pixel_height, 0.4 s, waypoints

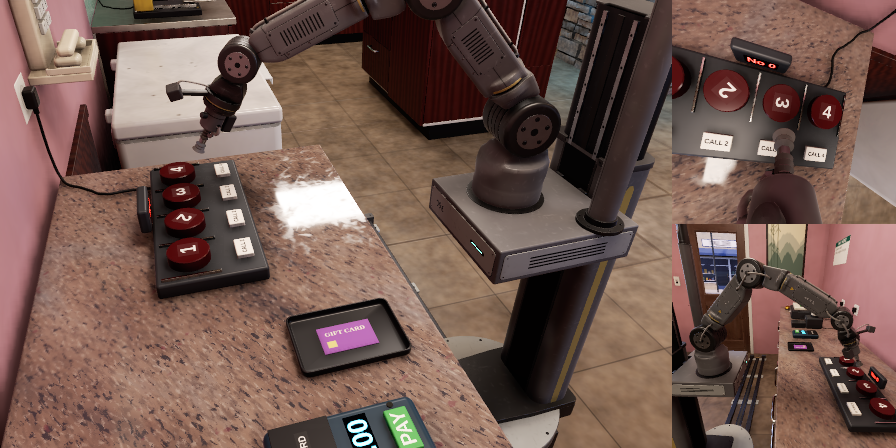R -262 475 951, -49 87 -4, -63 -31 71, 40. Base. Camera 618, 1 56 83, 100 -1 0

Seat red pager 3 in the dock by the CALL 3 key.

R223144153499501516500 B500500500
